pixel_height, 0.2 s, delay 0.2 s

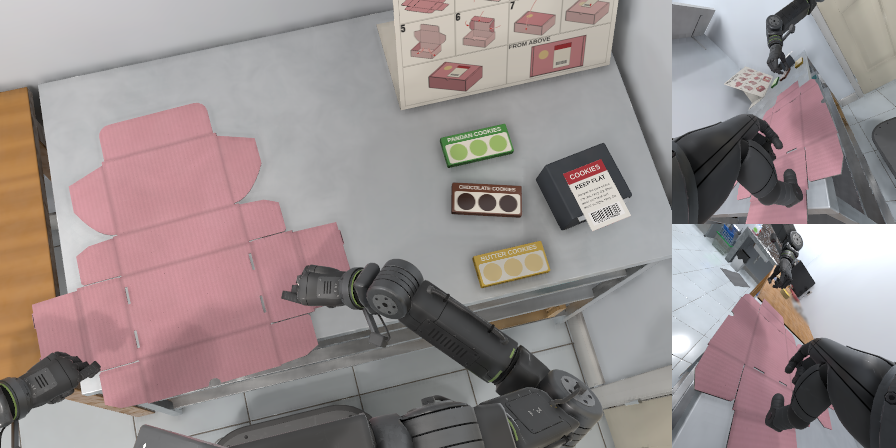R -46 1313 271, -22 96 15, -97 -23 4, 19, tips 14 18 90, 14 61 92, 5 37 62, -8 34 56, -18 33 50. L -413 1318 132, 17 98 12, -79 21 -58, 18, tips 14 -18 90, 14 -61 91, 5 -37 62, -8 -34 56, -18 -33 50. Base. Camera 1402, 0 96 29, 100 0 0

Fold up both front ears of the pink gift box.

R315314083485499498501t500500500i500500500m500500501r500500500l500500500 L082381084500500500499t500500500i500501500m500500501r500500500l500500500 B500500500
